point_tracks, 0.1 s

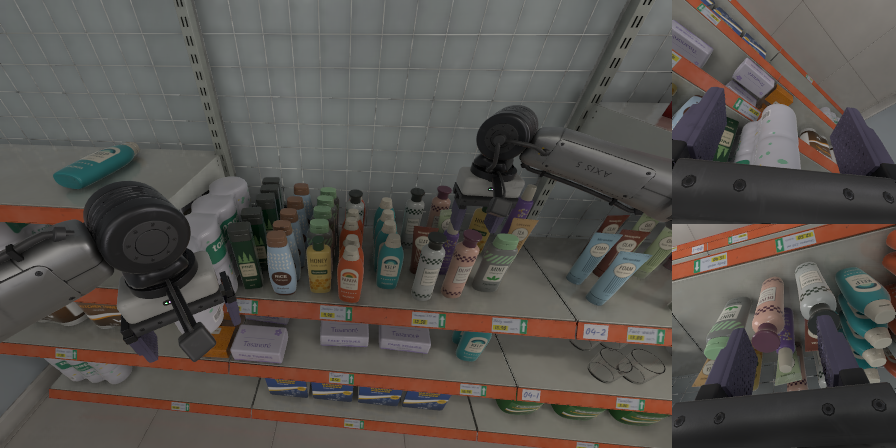R 269 -5 530, 0 81 59, -99 -7 9, 55. L -195 140 371, 0 80 60, -87 30 -40, 94. Base. Camera 594, 0 -80 -60
0: (494.2, 163.2, 0.459)
1: (492.5, 221.9, 0.527)
2: (452.7, 219.1, 0.534)
10: (158.7, 262.9, 0.299)
11: (145.1, 345.3, 0.348)
12: (235.0, 307.7, 0.394)
base: (0.000, 0.000, 0.000)

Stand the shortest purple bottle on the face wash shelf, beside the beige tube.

0: (489.7, 160.8, 0.486)
1: (489.7, 218.2, 0.550)
2: (450.7, 212.6, 0.567)
10: (158.7, 262.8, 0.299)
11: (145.1, 345.2, 0.348)
12: (235.0, 307.7, 0.394)
